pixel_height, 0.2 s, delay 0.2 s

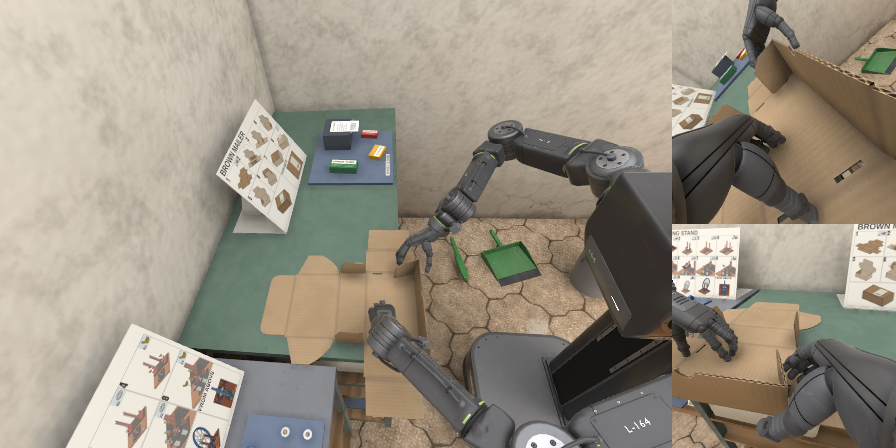R 140 793 521, -14 77 -63, -97 1 23, 57, tips 13 4 105, 17 74 105, 3 74 106, -11 74 102, -23 75 91. L 48 830 363, -4 100 1, -3 1 -100, 78, tips 14 5 105, 18 -84 106, 3 -87 104, -11 -86 103, -24 -85 87. Base. Camera 844, -7 75 66, 100 10 0

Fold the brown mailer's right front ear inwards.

R414273050500496501473t501513500i500490500m500494499r500493500l500495500 L385329004498500499501t498500500i500499500m500501501r500500500l500500500 B500500500
